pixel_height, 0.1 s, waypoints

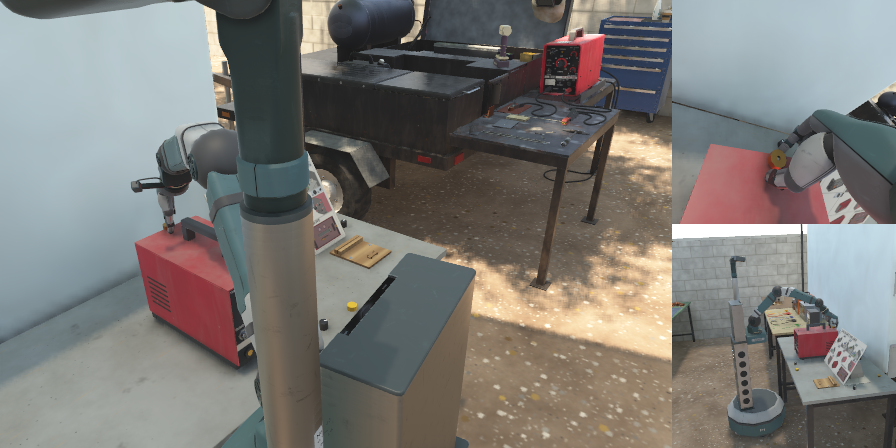R -422 572 1133, -8 100 -3, -39 0 92, 18, tips 15 24 125, 15 70 126, 6 44 71. Base. Camera 816, -1 46 89, 100 2 0

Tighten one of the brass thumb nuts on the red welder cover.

R168223245501499500499t500500500i500499500m500501501 B500500500
